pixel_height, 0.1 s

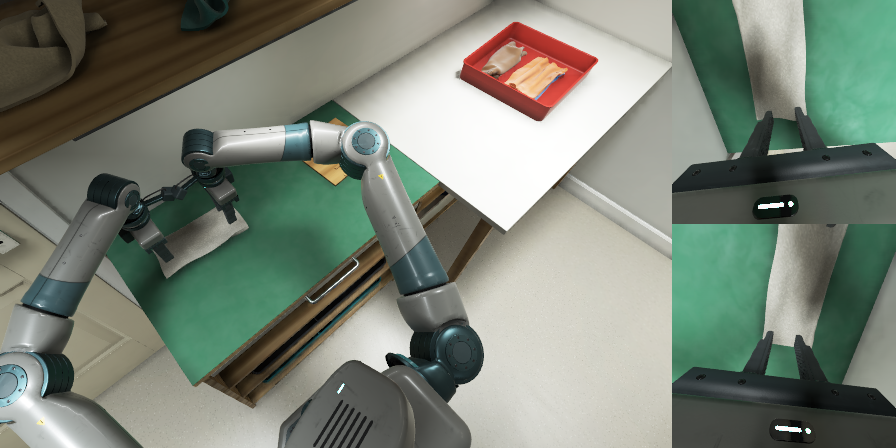R -292 837 549, -5 100 6, -67 -8 74, 40. L -435 838 436, -5 100 6, 67 8 -74, 41. Base. Camera 903, 0 85 52, 100 0 0

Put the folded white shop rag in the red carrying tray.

R226213067499500499500 L163251066499500499500
